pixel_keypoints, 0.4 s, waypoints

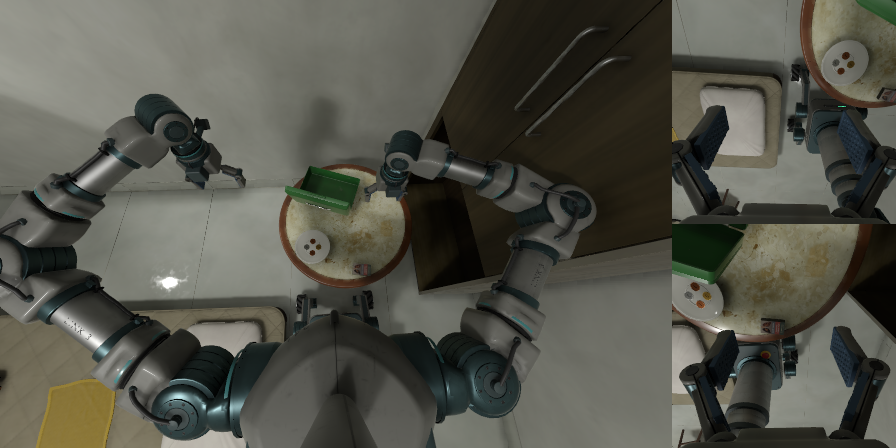R 144 -81 690, -1 35 94, 100 -4 2, 83. L -302 -104 600, 0 36 93, 100 -5 2, 96. Camera 1460, 0 -36 -93

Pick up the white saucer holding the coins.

R526476590506496574530497580 L362398501409439501365442501
